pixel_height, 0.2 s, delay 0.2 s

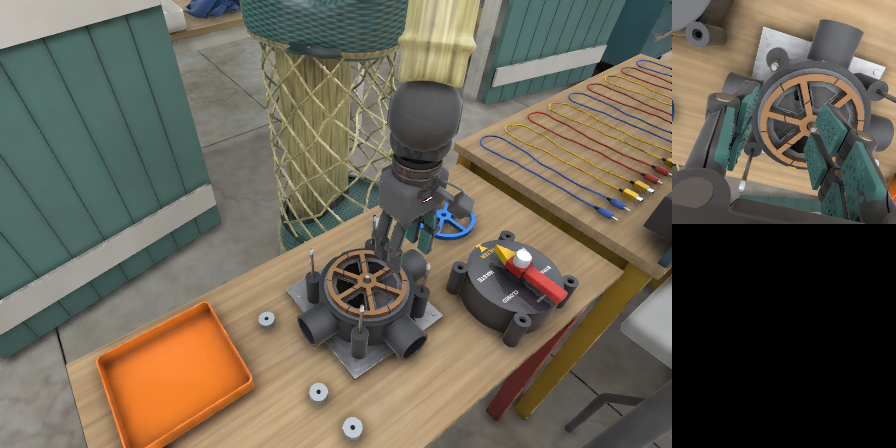R 106 483 430, 1 100 -1, -81 0 -58, 52. Camera 645, 0 71 70, 100 0 0

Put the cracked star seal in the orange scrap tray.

R368263125500500501500
